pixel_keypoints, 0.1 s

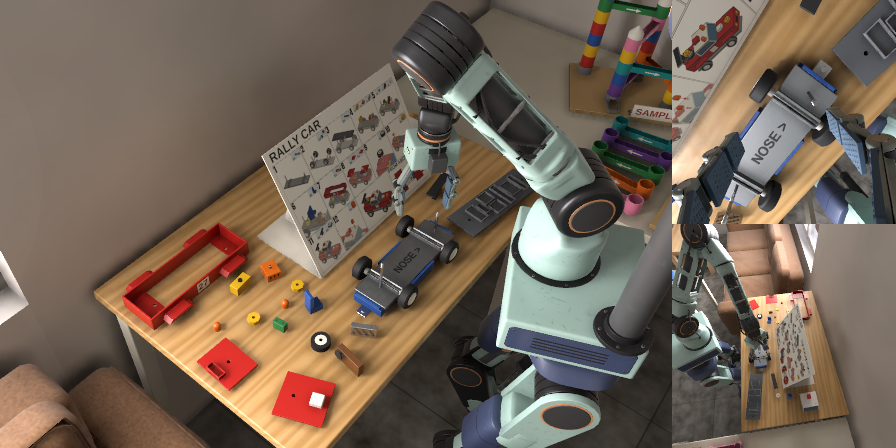R 183 -43 1421, -1 69 72, 98 -14 15, 91. Base. Camera 1138, 1 -69 -73

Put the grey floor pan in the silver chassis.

R614391522579453528634456513
